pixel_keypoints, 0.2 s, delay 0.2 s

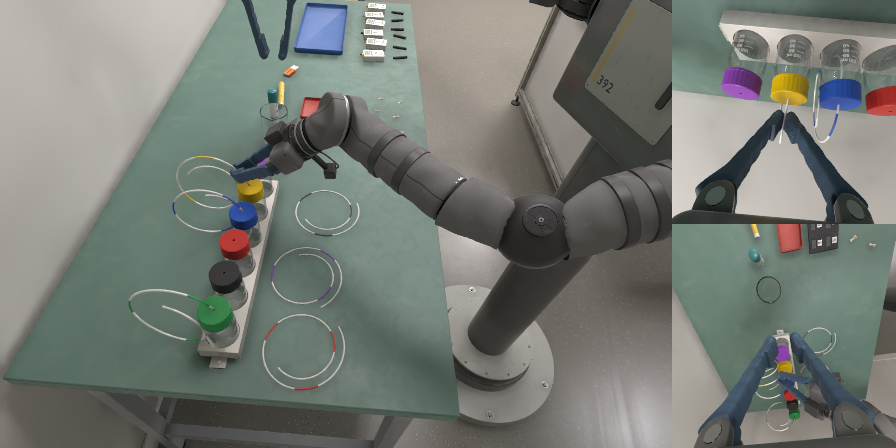R -126 -349 801, -3 64 77, 100 7 -2, 20. L -189 -102 789, -79 27 55, -18 75 -63, 1. Camera 1490, 3 -64 -77

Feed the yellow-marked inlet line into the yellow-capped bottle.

R431145500426239500448241500 L454401517405436505410421514
